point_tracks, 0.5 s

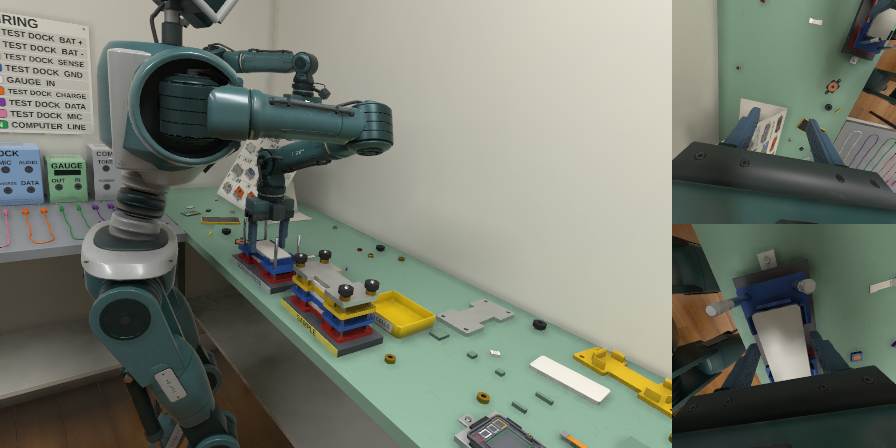R -170 52 1069, -11 95 30, 79 -9 60, 70. L -110 -264 1302, -10 95 29, -79 10 -60, 65. Base. Camera 1269, 11 -95 -29
0: (269.7, 197.4, 1.033)
1: (249.8, 246.4, 1.042)
2: (282.2, 241.9, 1.096)
10: (301.9, 94.7, 1.266)
11: (286.7, 135.6, 1.276)
12: (310.3, 136.2, 1.327)
base: (0.000, 0.000, 0.000)

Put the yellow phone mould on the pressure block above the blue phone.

0: (274.8, 174.8, 1.010)
1: (253.7, 224.5, 1.022)
2: (288.0, 222.0, 1.070)
